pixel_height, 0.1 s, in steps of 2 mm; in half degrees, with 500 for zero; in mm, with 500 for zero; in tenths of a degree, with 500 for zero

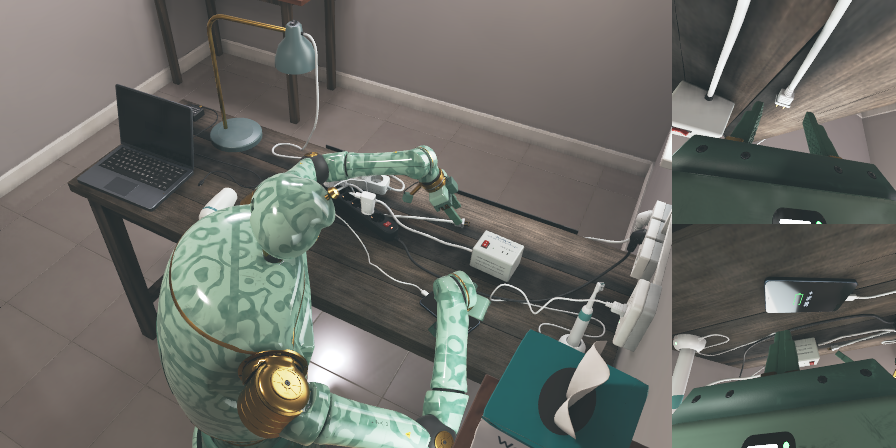R 292 1123 879, 32 82 48, -84 1 54, 0. L 322 1162 1241, 56 82 -6, 9 1 100, 57. Base. Camera 2029, -1 70 72, 100 2 0

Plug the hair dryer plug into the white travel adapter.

R467305453 L449207433500497500500 B500500485
